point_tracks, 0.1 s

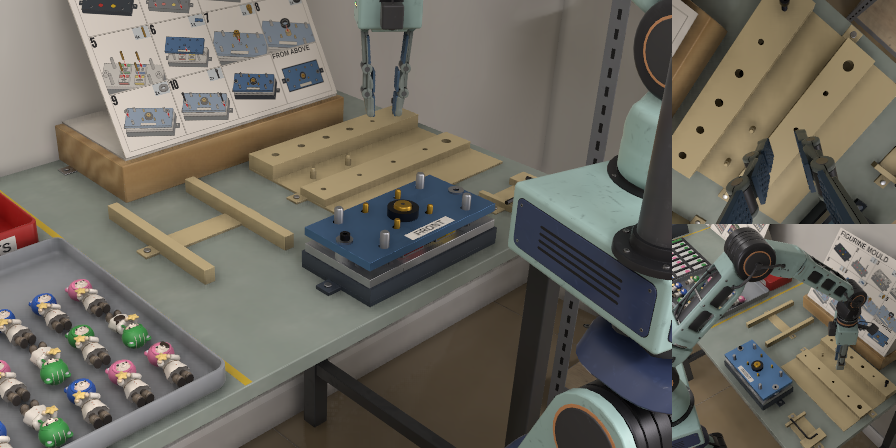R 75 -191 1444, -2 88 48, 100 -3 9, 30. Base. Camera 1436, 2 -88 -48
0: (386.3, 24.4, 1.387)
1: (367.2, 100.4, 1.442)
2: (398.8, 99.8, 1.447)
base: (0.000, 0.000, 0.000)

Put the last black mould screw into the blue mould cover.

0: (391.2, 17.1, 1.432)
1: (372.7, 91.8, 1.484)
2: (401.8, 89.2, 1.497)
